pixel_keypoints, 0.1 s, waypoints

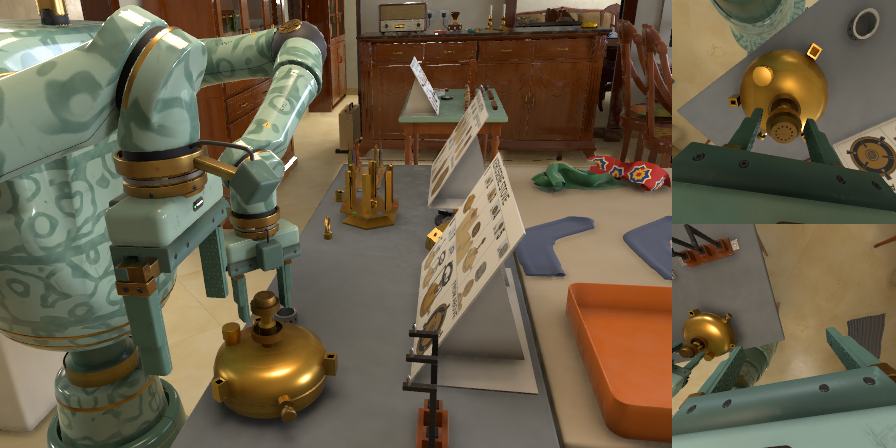R -128 82 486, 5 92 38, -19 38 -91, 110. L -106 121 831, 5 93 37, 83 -24 50, 57. Base. Camera 571, -4 -92 -38

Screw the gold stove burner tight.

R331442502381585500318703499 L419509499446605507408636490 B500500500
